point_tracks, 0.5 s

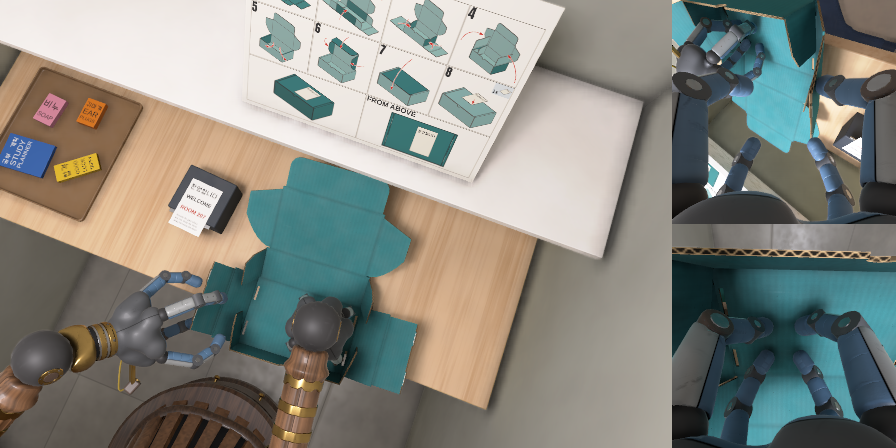R -33 232 1089, 0 22 97, -49 -85 19, 43, tips 0 -31 179, 31 -1 179, -1 32 179, -32 0 179. L -254 169 952, 69 -12 72, -59 49 64, 101, tips 0 61 179, 60 0 179, 0 -60 179, -60 0 179. Base. Camera 1134, 0 -22 -97
0: (318.5, 327.0, 0.972)
1: (327.1, 340.8, 1.083)
2: (313.2, 315.2, 1.095)
3: (0.000, -0.031, 0.179)
4: (0.031, -0.001, 0.179)
5: (-0.001, 0.032, 0.179)
6: (-0.032, 0.000, 0.179)
10: (144.1, 327.5, 0.866)
11: (191.4, 321.7, 0.991)
12: (217.5, 298.2, 0.913)
13: (0.000, 0.061, 0.179)
14: (0.060, 0.000, 0.179)
15: (0.000, -0.060, 0.179)
16: (-0.060, 0.000, 0.179)
base: (0.000, 0.000, 0.000)

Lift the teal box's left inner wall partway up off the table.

0: (318.4, 327.7, 0.984)
1: (327.8, 342.4, 1.094)
2: (313.2, 315.4, 1.107)
3: (0.000, -0.033, 0.180)
4: (0.032, 0.001, 0.179)
5: (0.003, 0.034, 0.180)
6: (-0.034, 0.000, 0.180)
10: (198.7, 345.3, 0.844)
11: (241.9, 336.0, 0.968)
12: (270.6, 313.9, 0.889)
13: (0.000, 0.058, 0.178)
